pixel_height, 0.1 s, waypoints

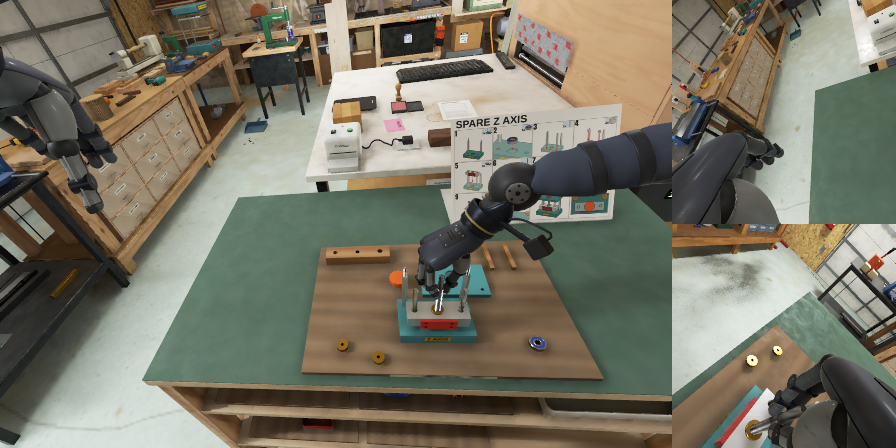R 132 493 366, 1 100 0, -99 1 -12, 3, tips 15 38 124, 24 57 126, 6 55 125, -9 40 58, -21 39 53. L -287 149 300, 0 100 0, 44 0 -90, 96, tips 15 12 123, 21 -106 124, 4 -106 125, -13 -107 122, -28 -104 102. Base. Camera 646, -9 64 76, 99 13 0

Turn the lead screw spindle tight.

R440288153500564501497t501511496i499494498m500494497r500501499l500501500 L096174498 B500500501
